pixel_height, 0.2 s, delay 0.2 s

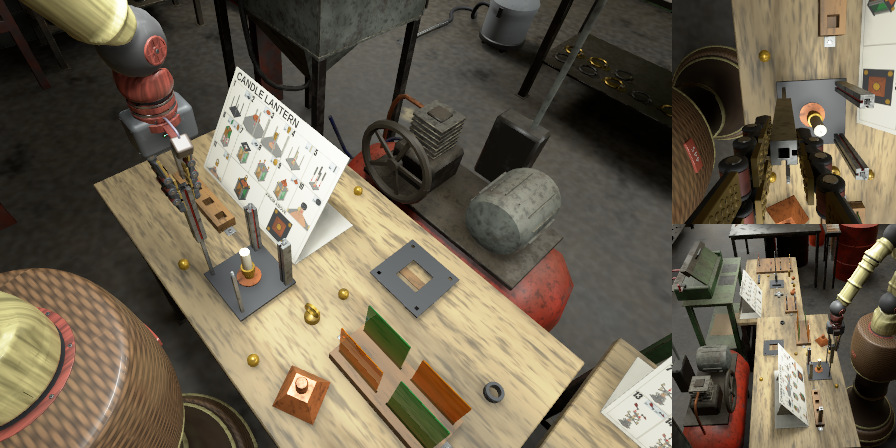R -235 561 492, 1 100 0, 76 0 65, 21. Camera 863, 5 79 61, 100 -6 0

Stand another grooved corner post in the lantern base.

R186199283500500500491
